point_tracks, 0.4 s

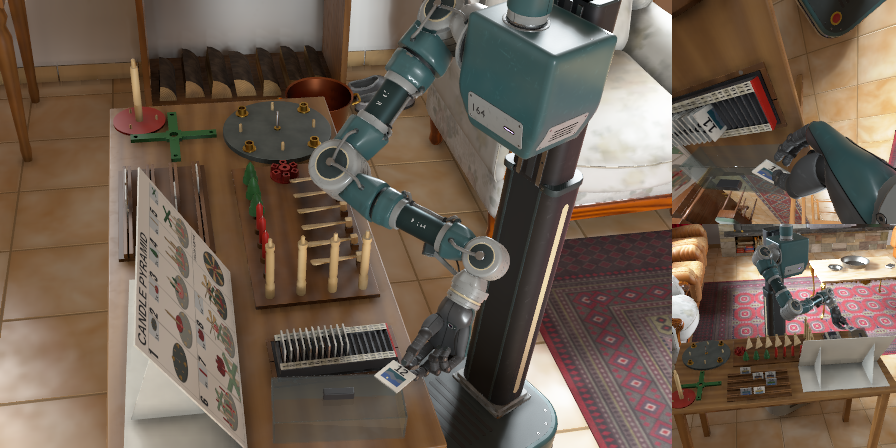R 122 237 1459, -69 57 -46, 12 71 70, 11, tips 15 33 124, 24 59 125, 7 60 125, -10 40 66, -21 39 60. Base. Camera 1155, 5 -78 -63
0: (451.9, 319.6, 1.514)
1: (406.9, 358.2, 1.448)
2: (408.0, 369.1, 1.470)
3: (0.015, 0.033, 0.124)
4: (0.024, 0.059, 0.125)
5: (0.007, 0.060, 0.125)
6: (-0.010, 0.040, 0.066)
7: (-0.021, 0.039, 0.060)
base: (0.000, 0.000, 0.000)

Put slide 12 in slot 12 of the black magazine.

0: (449.4, 321.7, 1.511)
1: (404.4, 362.5, 1.449)
2: (405.1, 369.5, 1.463)
3: (0.015, 0.039, 0.124)
4: (0.024, 0.051, 0.126)
5: (0.007, 0.052, 0.125)
7: (-0.021, 0.040, 0.060)
